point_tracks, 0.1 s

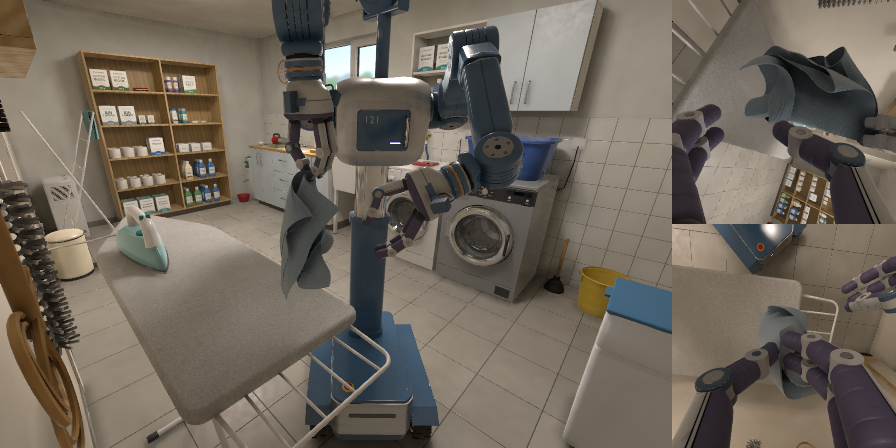R -43 -96 552, 5 91 41, 81 20 -55, 0, tips 0 -11 146, 12 6 147, -12 6 147. L 56 -6 550, -89 41 19, -45 -85 -28, 47, tips 0 -1 140, 12 -65 145, -12 -65 145. Camera 1296, 0 -94 -34
0: (305.3, 97.2, 0.502)
1: (306.9, 168.8, 0.557)
2: (315.5, 170.1, 0.546)
3: (0.000, -0.011, 0.146)
4: (0.012, 0.006, 0.147)
5: (-0.012, 0.006, 0.147)
10: (430.0, 190.4, 0.528)
11: (358.1, 203.4, 0.541)
12: (373.9, 235.0, 0.560)
13: (0.000, -0.001, 0.140)
14: (0.012, -0.065, 0.145)
15: (-0.012, -0.065, 0.145)

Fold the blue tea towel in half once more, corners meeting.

0: (305.3, 97.1, 0.502)
1: (306.9, 168.8, 0.557)
2: (315.5, 170.0, 0.546)
3: (0.000, 0.016, 0.131)
4: (0.012, -0.014, 0.137)
5: (-0.012, -0.014, 0.136)
10: (430.0, 190.4, 0.527)
11: (357.0, 201.2, 0.540)
12: (374.9, 237.0, 0.561)
14: (0.012, -0.075, 0.144)
15: (-0.012, -0.075, 0.144)
